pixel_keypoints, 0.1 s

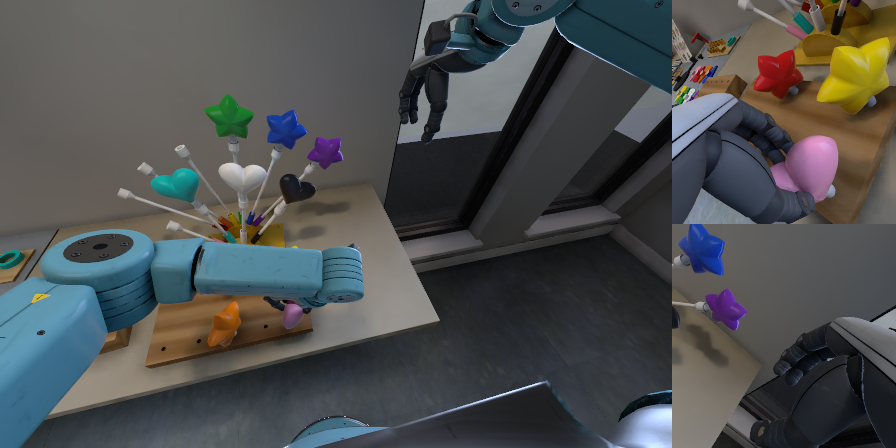R 136 -164 423, 0 67 75, -23 -73 65, 49, tips 15 15 124, 24 79 125, 6 79 125. L -91 174 547, 0 67 74, 96 20 -18, 36, tips 15 -20 125, 24 -70 126, 6 -70 126. Base. Head -13 48. Camera 626, 0 -67 -74

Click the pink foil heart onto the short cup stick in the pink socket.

R602221501591368497571336504t500500500i500499500m500500500 L449577500466624503448616498t501489498i499504498m500504498 B500500500
